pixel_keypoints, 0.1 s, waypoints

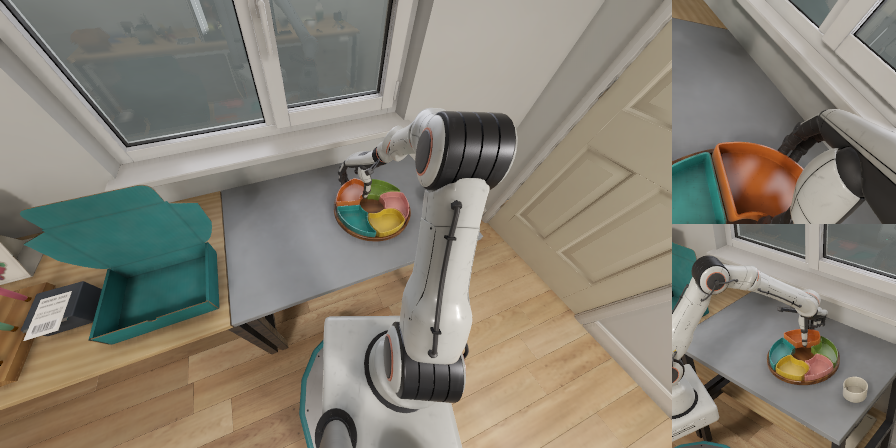R 78 -154 939, -2 61 79, -71 -57 42, 90, tips 22 10 177, 34 121 178, 9 122 178, -15 61 79, -31 59 72. Base. Camera 727, 0 -60 -80

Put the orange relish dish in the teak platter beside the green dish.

R520411507526455510509437503t502533497i499483499m500483497r500500500l501500500 B500500500
